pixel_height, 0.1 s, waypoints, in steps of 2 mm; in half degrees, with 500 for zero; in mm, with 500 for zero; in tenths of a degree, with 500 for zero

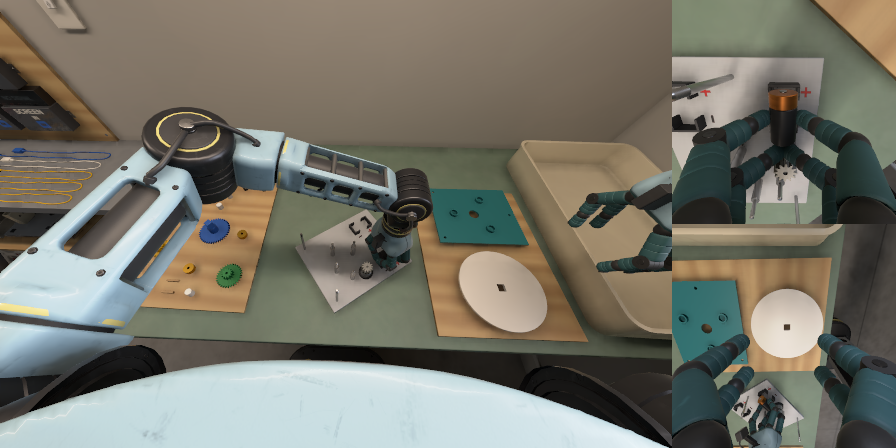R 423 312 170, 0 100 0, -4 0 -100, 64, tips 19 -40 131, 19 40 131, -19 40 131, -19 -40 131. L 115 498 236, -1 100 0, 53 0 -85, 20, tips 19 17 131, 19 -19 131, -19 -6 127, -19 6 127. Base. Camera 1351, 0 84 55, 100 0 0

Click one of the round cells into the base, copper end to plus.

R603241519501500500499t500500499i500500500m500500500r500500500 L381256423499500500486t500487495i500521492m500508496r500492496 B500500500
